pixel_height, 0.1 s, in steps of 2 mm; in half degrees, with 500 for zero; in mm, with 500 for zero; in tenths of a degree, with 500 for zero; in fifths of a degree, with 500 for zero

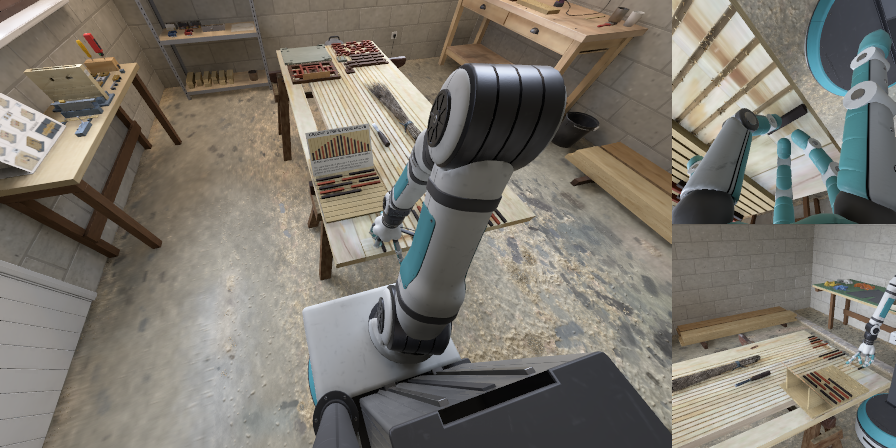R 181 753 430, 1 100 9, -97 3 -23, 20, tips 0 -18 147, 108 -35 133, 10 14 147, -11 15 147, -109 -36 133. Base. Head -15 56. Camera 1538, 0 83 56, 100 0 0

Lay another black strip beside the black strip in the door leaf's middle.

R380235399500510501499t500500500i504499496m500500500r500500500l496499496 B500500500 E501500
